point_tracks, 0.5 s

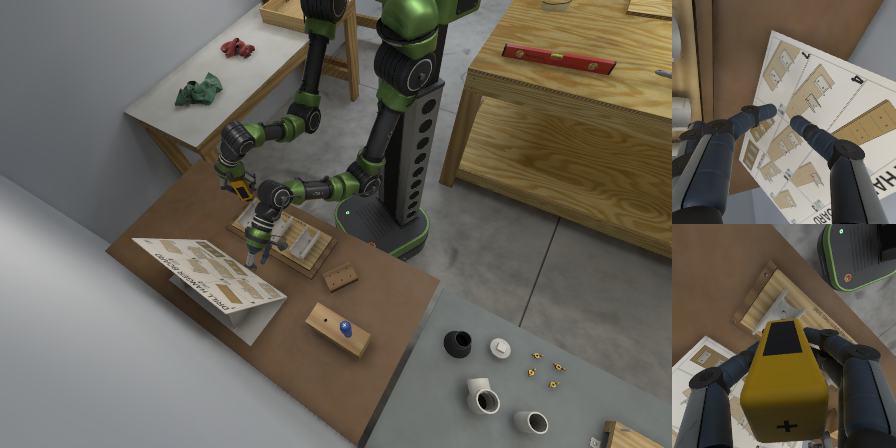R -327 -121 1133, 13 51 85, 97 -24 0, 35, tips 0 -26 144, 12 27 146, -12 27 146. L -243 119 986, -22 70 67, -33 60 -73, 52, tips 0 16 146, 12 -16 147, -12 -90 139. Base. Camera 1907, -11 -50 -86
0: (228.3, 166.3, 1.031)
1: (234.6, 190.7, 1.133)
2: (249.8, 186.9, 1.133)
3: (0.000, -0.026, 0.144)
4: (0.012, 0.027, 0.146)
5: (-0.012, 0.027, 0.146)
10: (258.3, 235.2, 0.905)
11: (249.7, 269.9, 0.960)
12: (261.7, 254.0, 1.012)
13: (0.000, 0.016, 0.146)
14: (0.012, -0.016, 0.147)
15: (-0.012, -0.090, 0.139)
base: (0.000, 0.000, 0.000)

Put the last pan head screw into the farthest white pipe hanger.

0: (229.6, 167.9, 1.038)
1: (237.7, 191.5, 1.140)
2: (248.7, 188.7, 1.140)
3: (0.000, 0.006, 0.131)
4: (0.012, -0.002, 0.135)
5: (-0.012, -0.001, 0.136)
10: (258.4, 235.1, 0.905)
11: (249.8, 269.8, 0.960)
12: (261.8, 253.9, 1.012)
13: (0.000, 0.015, 0.146)
